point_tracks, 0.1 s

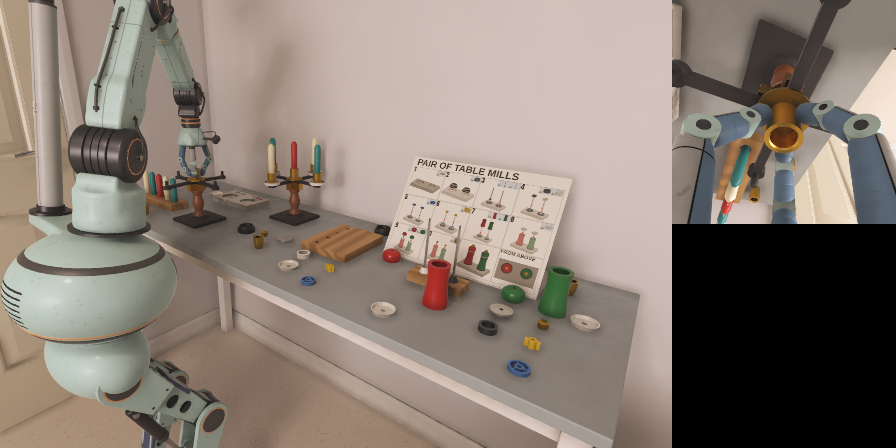R -469 -172 1361, -2 94 33, -74 21 -64, 25, tips 0 -21 146, 18 10 146, -18 11 146. Base. Camera 475, 3 -94 -33
0: (191.2, 135.1, 1.321)
1: (201.1, 170.7, 1.376)
2: (188.1, 172.4, 1.347)
3: (0.000, -0.021, 0.146)
4: (0.018, 0.010, 0.146)
5: (-0.018, 0.011, 0.146)
base: (0.000, 0.000, 0.000)

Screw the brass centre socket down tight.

0: (191.1, 135.2, 1.320)
1: (199.4, 171.4, 1.365)
2: (189.8, 171.7, 1.358)
3: (0.000, -0.014, 0.144)
4: (0.011, 0.007, 0.143)
5: (-0.011, 0.006, 0.143)
